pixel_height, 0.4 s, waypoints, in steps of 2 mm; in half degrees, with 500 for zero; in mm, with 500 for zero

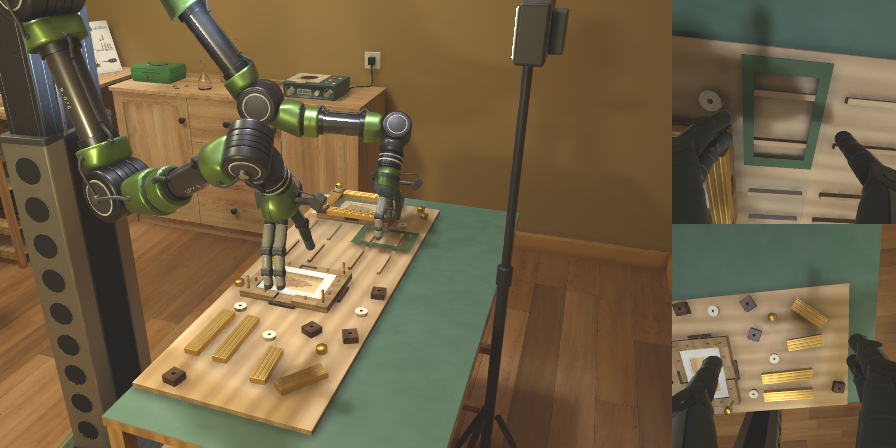R -83 536 984, 13 99 -5, -36 0 -93, 126, tips 0 -75 146, 12 74 147, -12 74 147. L 117 691 1456, 0 100 0, -36 -1 -93, 108, tips 0 63 145, 12 -62 147, -12 -62 147. Camera 1572, -1 43 90, 100 1 0

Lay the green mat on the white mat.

R291260518t500500500i500500500m500500500 L386235424500500500501t500500500i500499500m500499500
